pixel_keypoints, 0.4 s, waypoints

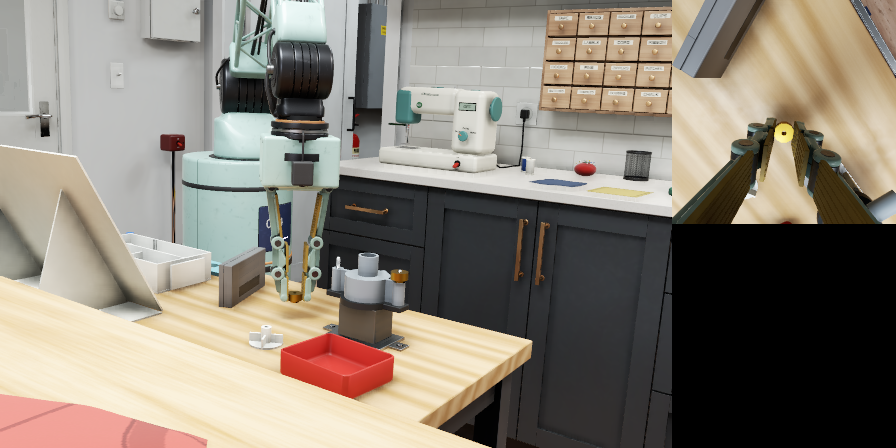R -66 98 1148, -4 98 18, 99 1 16, 23. Camera 1196, 4 -98 -19

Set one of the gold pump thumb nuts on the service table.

R460505505451613508463614503
